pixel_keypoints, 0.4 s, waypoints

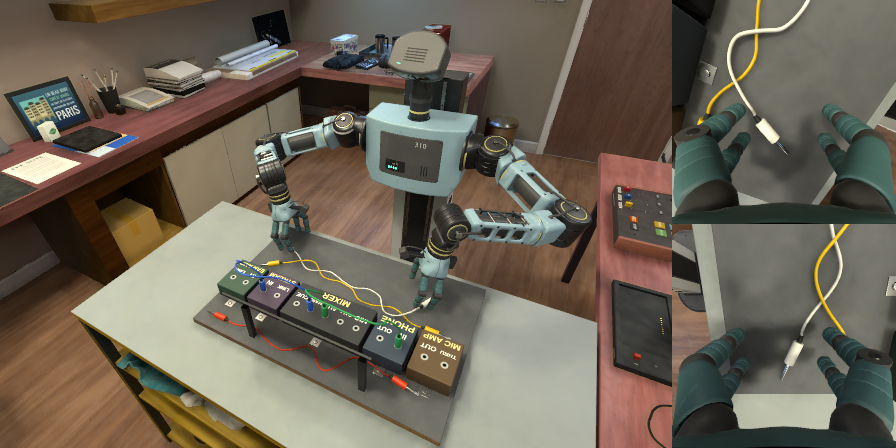R -128 42 1139, 22 83 51, -48 55 -68, 80, tips 19 -48 131, 19 48 131, -19 47 131, -19 -48 131. L 221 168 958, -16 77 61, 7 -61 79, 80, tips 19 48 131, 19 -48 131, -19 -48 131, -19 48 131. Base. Camera 777, -4 -79 -61

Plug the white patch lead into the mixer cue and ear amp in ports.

R446469500467504503447534497i500500500m500501500r500500500 L599546493582573497587620490i500500500m500500500r500500500 B500500500
